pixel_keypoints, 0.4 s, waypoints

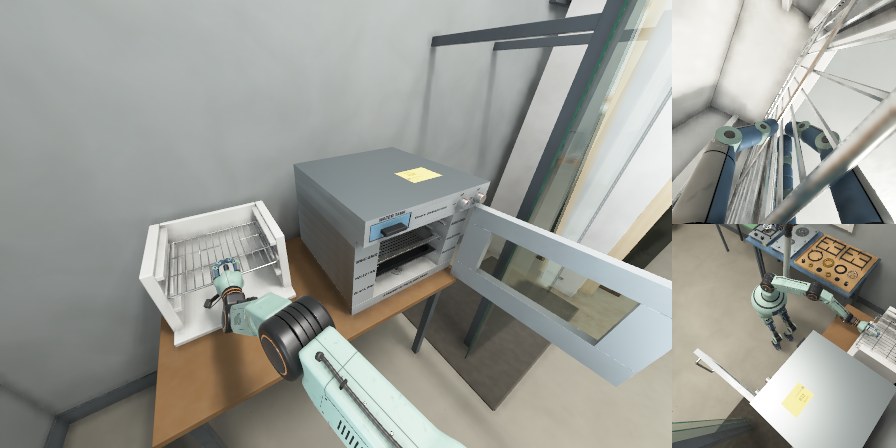R -402 145 840, -50 -47 73, 0 -84 -55, 9, tips 0 -16 147, 7 6 148, -10 6 147. Base. Head -17 33. Camera 769, 0 -84 -55

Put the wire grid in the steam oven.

R395593509391564513386546477t500539470i459475449m542475452 B500500500 E499501
